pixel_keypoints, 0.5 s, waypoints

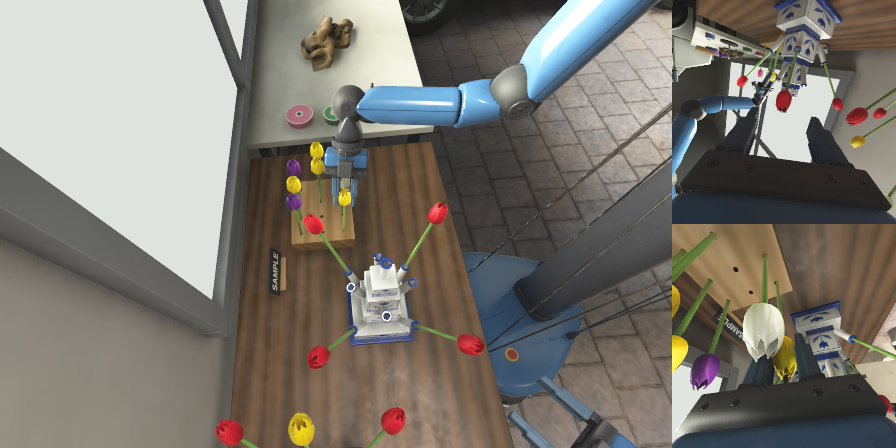R 21 -60 811, -3 84 55, 99 8 -8, 31. L 313 284 533, -63 -57 53, -75 61 -24, 67. Base. Camera 1618, -7 -48 -87

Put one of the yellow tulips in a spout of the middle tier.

R540310260518408251539414228 L773864500 B500500500
